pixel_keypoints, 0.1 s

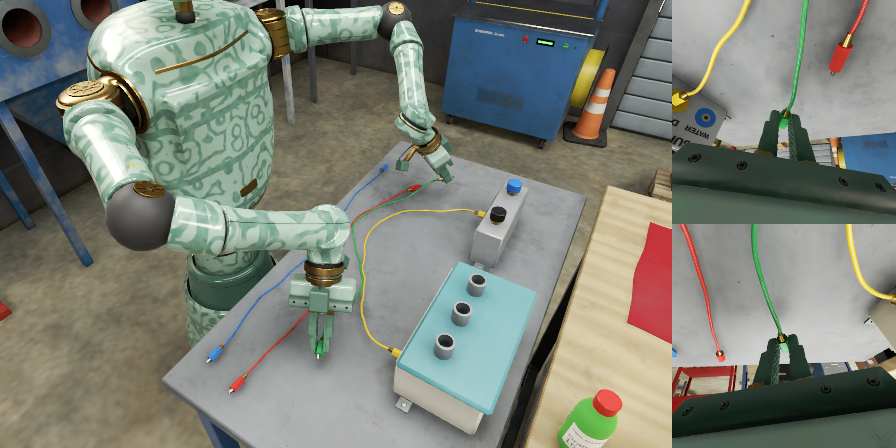R -28 214 796, -5 98 21, 99 8 -13, 13. L 288 -127 1165, 50 54 68, -29 -63 72, 13. Base. Camera 747, -2 -75 -67

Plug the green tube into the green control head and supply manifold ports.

R492571505487666502498665507 L590387484606432476609438484 B500500500
